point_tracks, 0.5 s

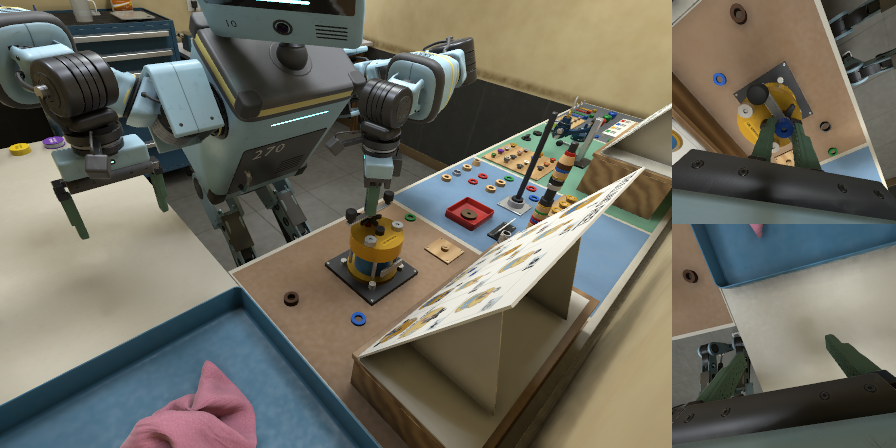R -342 -13 587, -6 79 61, -75 36 -55, 110. L 71 -39 740, -6 79 61, 4 -61 79, 24. Base. Camera 577, 6 -79 -61
0: (98.8, 146.7, 0.515)
1: (164.1, 201.7, 0.623)
2: (77.6, 230.2, 0.551)
10: (377.6, 150.0, 0.667)
11: (369.4, 198.0, 0.758)
12: (370.2, 210.1, 0.723)
base: (0.000, 0.000, 0.000)

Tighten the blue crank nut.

0: (98.9, 146.4, 0.515)
1: (164.1, 201.5, 0.623)
2: (77.6, 229.9, 0.552)
10: (377.7, 149.9, 0.668)
11: (376.9, 202.1, 0.747)
12: (362.5, 205.1, 0.735)
